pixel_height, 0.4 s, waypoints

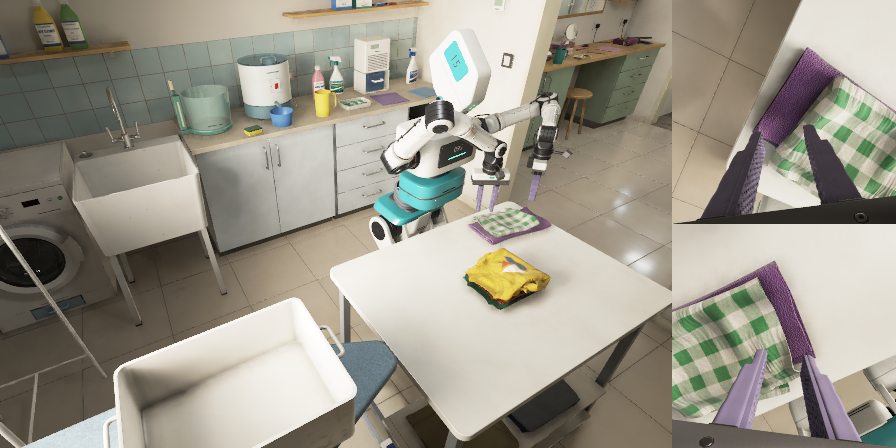R 564 845 1296, 6 100 3, -99 5 15, 37. L 787 845 1386, 2 100 -6, -46 -4 -89, 43. Base. Camera 952, -1 57 82, 100 3 0

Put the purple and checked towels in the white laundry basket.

R484214088496459503500 L534199088505554500500 B500500500
